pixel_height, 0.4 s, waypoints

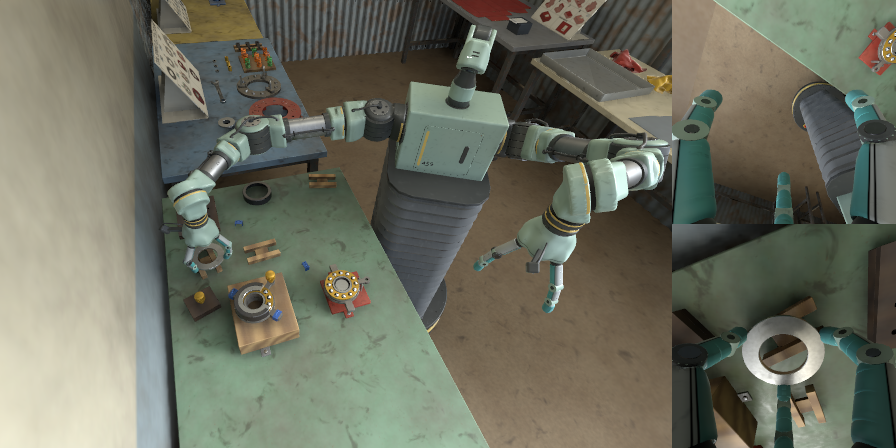R -306 883 624, 0 100 0, 46 0 89, 88, tips 0 -54 146, 46 26 147, -44 25 146. L 419 597 413, 0 100 0, -99 0 15, 142, tips 0 82 147, 71 -41 147, -71 -41 147. Base. Camera 928, 6 75 65, 100 -7 0

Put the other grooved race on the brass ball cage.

R250247131500500500486t500513499i482490497m518490497 L519271332500500500500 B500500500
